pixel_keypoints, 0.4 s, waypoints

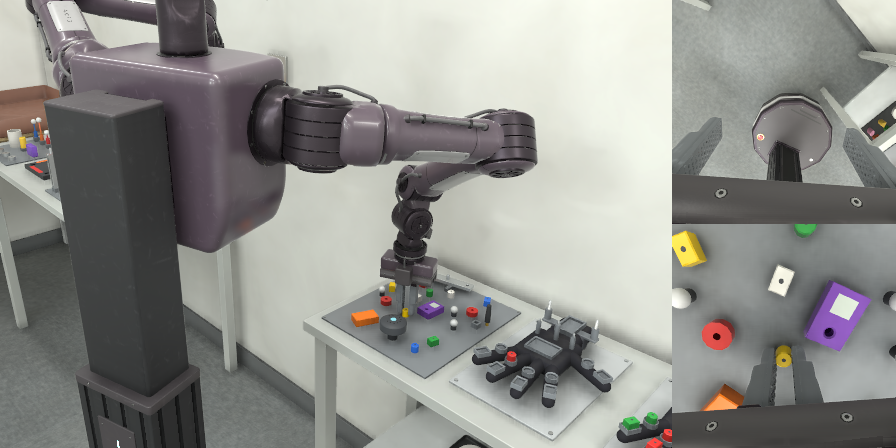R 151 179 1378, -1 91 41, 92 17 -35, 14. L -293 -198 1490, -1 91 41, 99 6 -11, 110. Base. Camera 747, 1 -91 -41

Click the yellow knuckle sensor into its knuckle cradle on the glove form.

R575527486567601485576604489 L370295500 B500500500
